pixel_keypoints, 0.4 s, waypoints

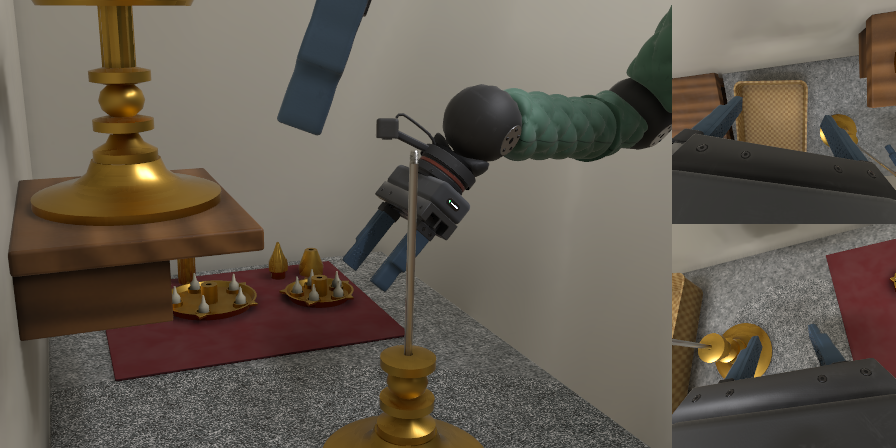R 37 49 861, -62 78 -5, -39 -25 89, 66. L -14 -64 408, -33 93 13, -2 -15 99, 110. Base. Camera 1205, 0 -96 -27

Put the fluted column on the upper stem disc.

R520440615462560637454530632 L551081501475321500472318500 B500500500
